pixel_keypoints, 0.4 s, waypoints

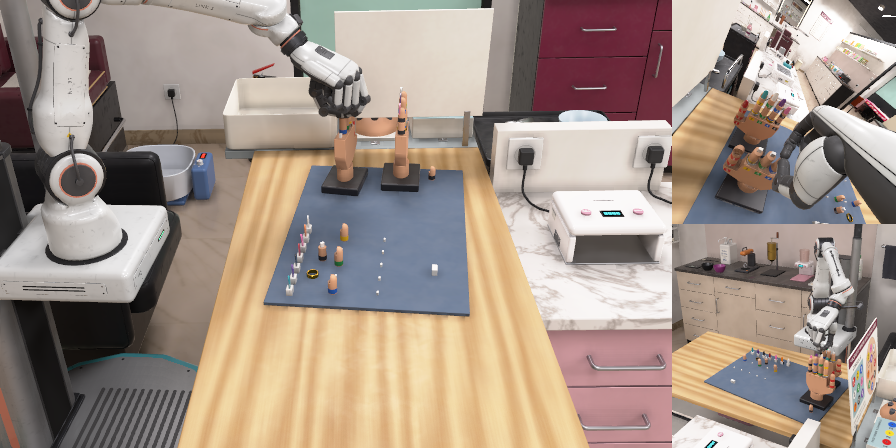R 17 -238 1689, 13 85 51, 93 7 -35, 0, tips 25 54 153, 27 76 156, 10 64 89, -15 61 79, -31 60 72. Base. Camera 823, -2 -86 -50

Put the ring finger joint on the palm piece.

R499273503500348503512348501t502510496i501491495m500499501r500500500l501500500 B500500500
